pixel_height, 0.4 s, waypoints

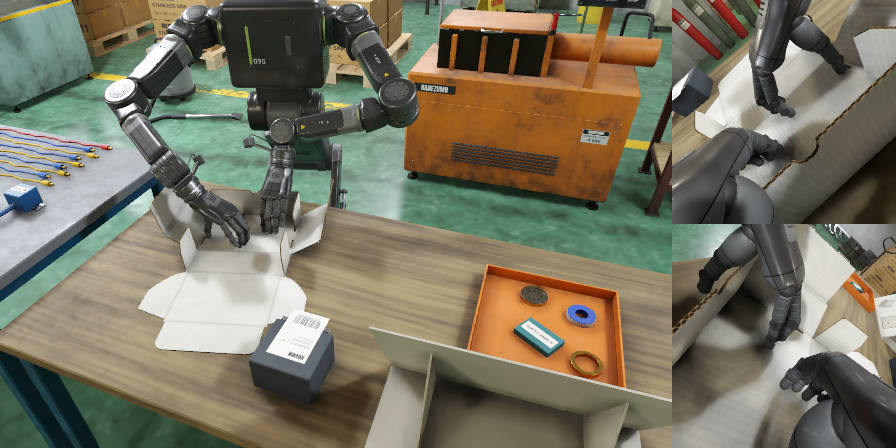R -305 761 1015, 2 100 -1, 97 -2 -24, 85, tips 15 -8 123, 21 88 125, 4 95 125, -12 91 122, -27 90 109. L -194 760 1098, 0 100 1, 26 -1 97, 96, tips 16 8 123, 21 -106 124, 4 -106 125, -12 -107 122, -28 -104 103. Base. Camera 778, -2 59 81, 100 4 0

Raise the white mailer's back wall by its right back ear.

R223220069501500502481t501502501i500487501m500480500r500481500l500483500 L275218001509501498488t499500500i500500500m503513504r500500500l500499500 B500500500
